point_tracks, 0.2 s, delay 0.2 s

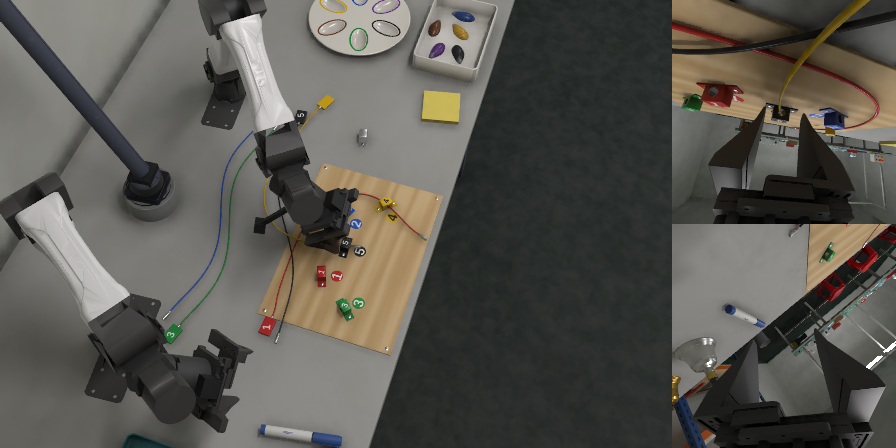R -151 233 1273, 77 21 60, 28 -96 -2, 75. L 0 28 1523, 65 51 57, 21 -84 50, 46. Camera 1340, -1 -52 -86
0: (168.9, 364.9, 1.201)
1: (229.5, 402.2, 1.274)
2: (246.2, 343.8, 1.272)
10: (291.3, 204.7, 1.454)
11: (338.7, 223.4, 1.539)
12: (331.3, 253.3, 1.506)

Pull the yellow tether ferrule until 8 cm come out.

0: (168.9, 365.0, 1.201)
1: (229.4, 402.3, 1.274)
2: (246.2, 343.9, 1.272)
10: (294.0, 203.7, 1.449)
11: (340.6, 223.7, 1.534)
12: (332.5, 253.5, 1.501)
